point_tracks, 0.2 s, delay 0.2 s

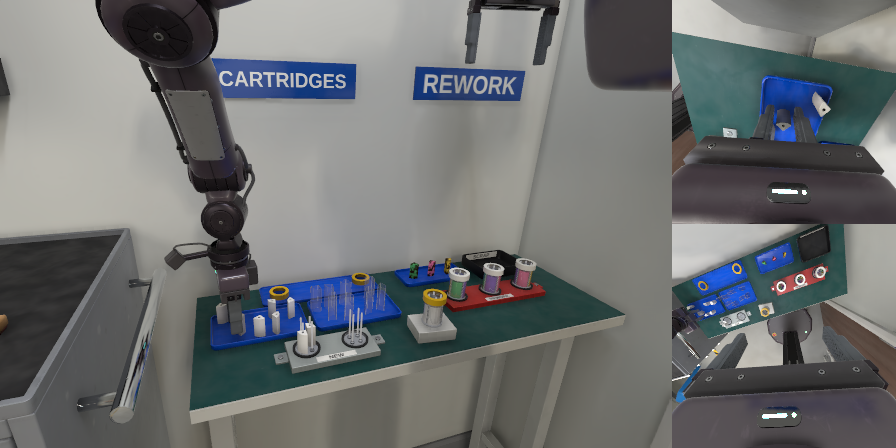R 287 -283 623, -2 94 34, 100 -1 8, 110. L -187 180 683, -2 94 34, -37 -32 87, 28. Base. Camera 439, 2 -94 -34
0: (517.6, -27.3, 0.583)
1: (467.3, 54.8, 0.619)
2: (541.2, 56.6, 0.628)
10: (228.9, 261.7, 0.642)
11: (232.5, 313.3, 0.704)
12: (235.9, 327.5, 0.662)
base: (0.000, 0.000, 0.000)

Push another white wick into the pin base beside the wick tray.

0: (517.6, -27.2, 0.583)
1: (467.3, 54.9, 0.619)
2: (541.2, 56.7, 0.628)
10: (228.4, 262.0, 0.642)
11: (232.2, 314.1, 0.702)
12: (235.5, 327.4, 0.663)
